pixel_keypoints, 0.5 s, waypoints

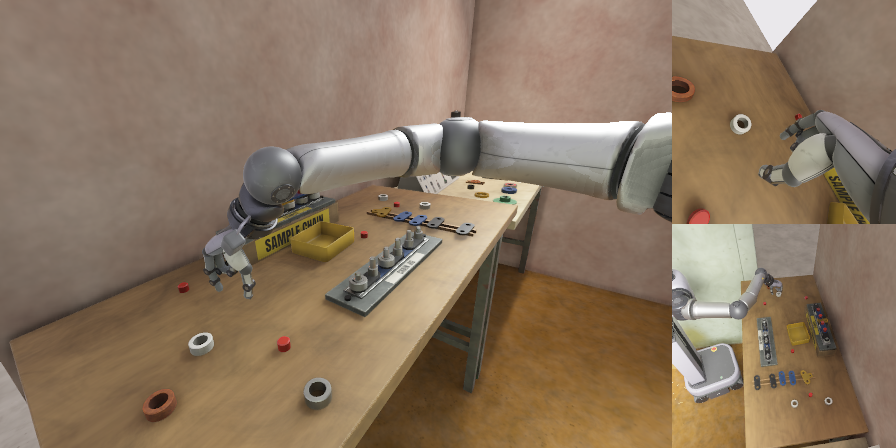R -159 99 466, 7 93 37, -91 -10 41, 29, tips 13 11 104, 13 68 106, 5 36 62, -8 34 55. Base. Camera 340, -6 -93 -38

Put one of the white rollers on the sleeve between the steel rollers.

R340543466373656467348643471t500500500i500500500m500500500r500500500
